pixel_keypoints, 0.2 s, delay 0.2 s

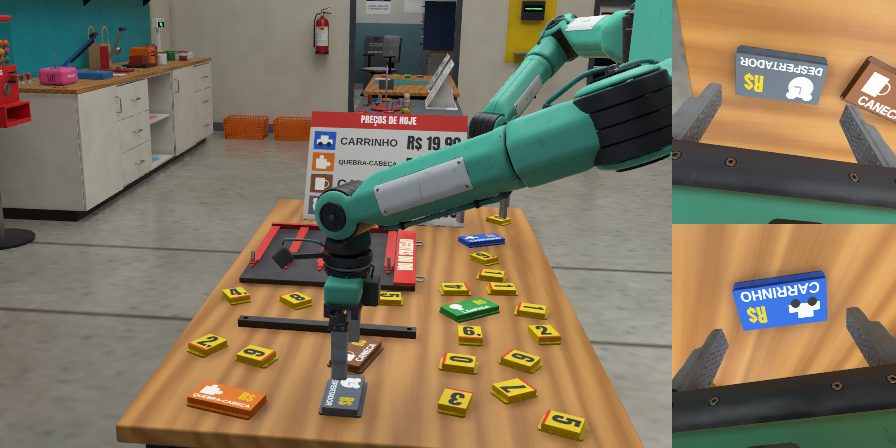R 351 -22 1792, -2 96 28, -92 10 -38, 110. L 15 181 1062, -1 96 28, 17 -27 95, 110. Base. Camera 1403, 1 -96 -28

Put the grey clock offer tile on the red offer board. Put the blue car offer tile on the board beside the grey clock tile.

R648414503667484501621490505 L509575499513664499502724498 B500500500
